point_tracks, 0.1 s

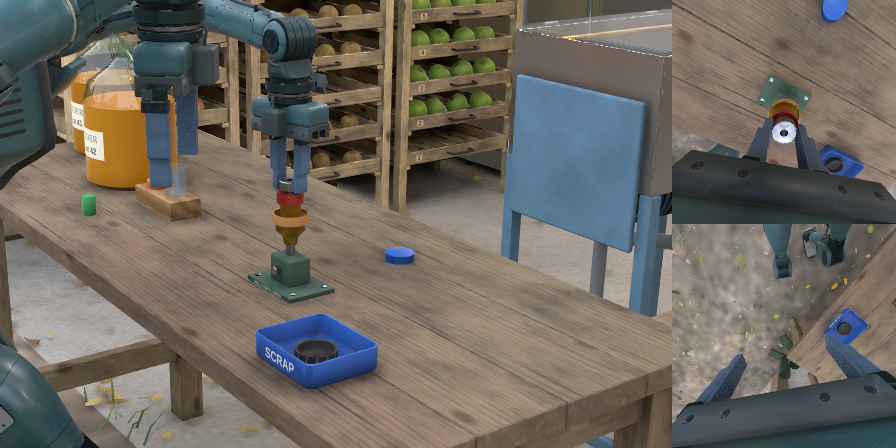R -162 -67 1125, -1 95 32, 9 -32 94, 110. L -67 -61 1633, -1 95 31, 76 21 -61, 31. Base. Camera 622, 1 -95 -32
0: (169.2, 37.3, 1.087)
1: (158.8, 174.7, 1.064)
2: (187.9, 140.7, 1.186)
10: (289.0, 100.2, 1.596)
11: (302.0, 184.5, 1.618)
12: (276.3, 177.9, 1.649)
base: (0.000, 0.000, 0.000)

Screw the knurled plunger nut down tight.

0: (169.3, 37.5, 1.087)
1: (158.9, 174.9, 1.064)
2: (188.0, 140.9, 1.187)
10: (288.3, 99.9, 1.597)
11: (292.9, 182.5, 1.627)
12: (285.6, 179.4, 1.642)
